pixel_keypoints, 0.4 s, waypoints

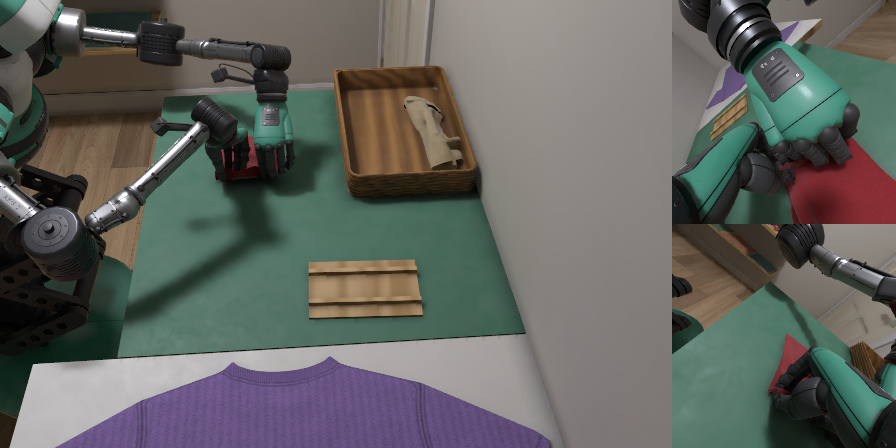R -229 -107 1473, 0 74 67, -3 -67 74, 2, tips 14 35 125, 20 52 126, 4 52 126, -13 49 122, -28 49 109. L -139 -109 1475, 0 74 67, -3 -67 74, 1, tips 15 -36 125, 21 -52 126, 4 -52 125, -12 -47 122, -28 -49 109. Base. Camera 937, 0 -74 -68

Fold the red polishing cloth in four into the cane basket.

R378288493385369495386362492t502520493i499490496m500494497r500499499l500500500 L426286494430360493430367496t502482493i500512496m500502498r500500500l500500500 B500500500
